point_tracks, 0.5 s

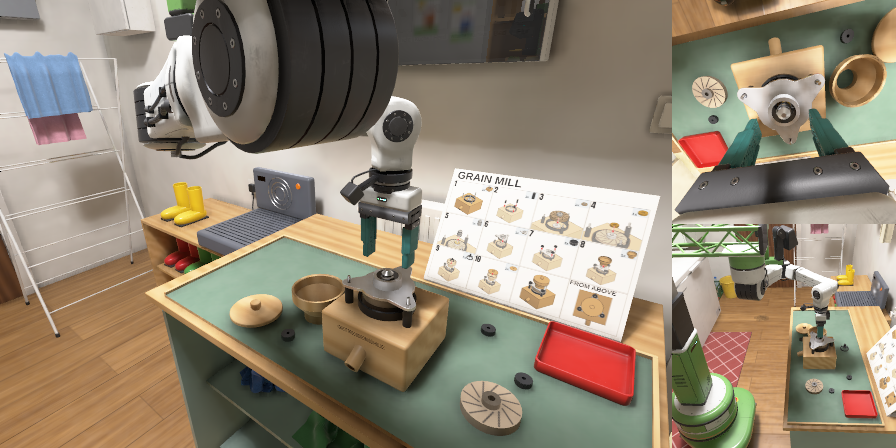R 92 52 657, 3 92 38, -79 -22 57, 68. Camera 516, -3 -92 -38
0: (389.1, 187.0, 0.611)
1: (409.7, 259.1, 0.632)
2: (366.3, 246.1, 0.682)

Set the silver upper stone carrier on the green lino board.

0: (388.4, 208.0, 0.626)
1: (408.7, 277.8, 0.647)
2: (366.3, 263.8, 0.697)
